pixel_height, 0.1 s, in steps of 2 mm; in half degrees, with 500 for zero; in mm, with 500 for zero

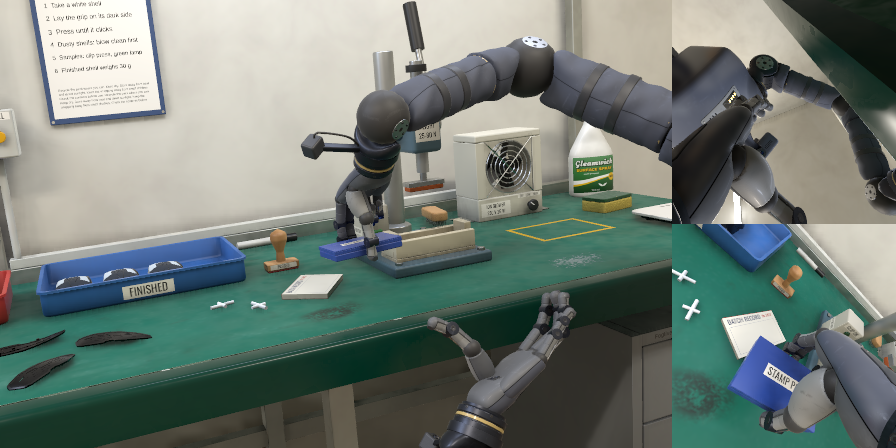R 15 247 1040, 4 100 -4, -38 5 92, 70, tips 15 3 125, 24 88 126, 6 87 125, -10 41 61, -21 40 55. L 171 282 834, -11 -94 32, -95 0 -32, 96, tips 16 36 106, 21 -130 107, 4 -131 108, -13 -130 105, -30 -123 86. Camera 1076, -2 20 98, 100 9 0

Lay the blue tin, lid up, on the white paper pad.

R336249410505499503485t500503500i500500500m500497500r500500500l500500500 L491299397500500500500t500500500i500500500m500501500r500500500l499498497
